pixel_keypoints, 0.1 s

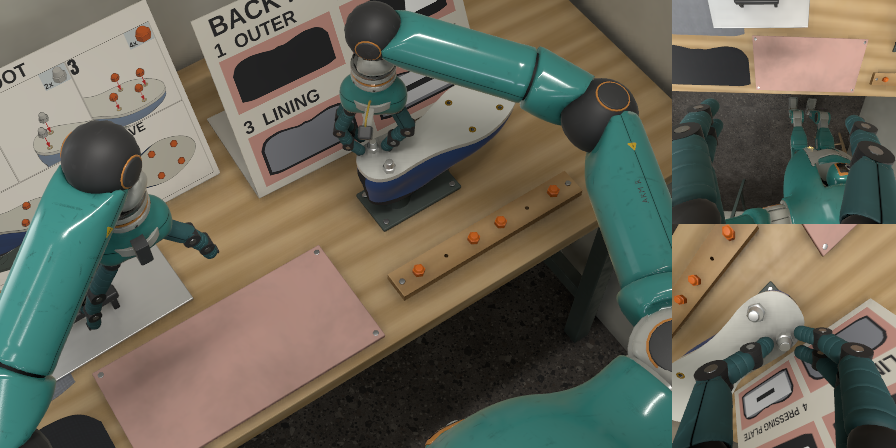R 54 -118 1516, 3 52 85, -99 -8 8, 21, tips 0 -19 145, 12 18 146, -12 18 146. L -207 62 1177, 4 52 85, 86 -46 24, 126, tips 0 75 145, 12 -74 147, -12 -74 147. Base. Camera 1386, -4 -52 -85

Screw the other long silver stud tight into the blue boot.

R536297500548373502524378498t500500500i500500500m500501500 L292498500
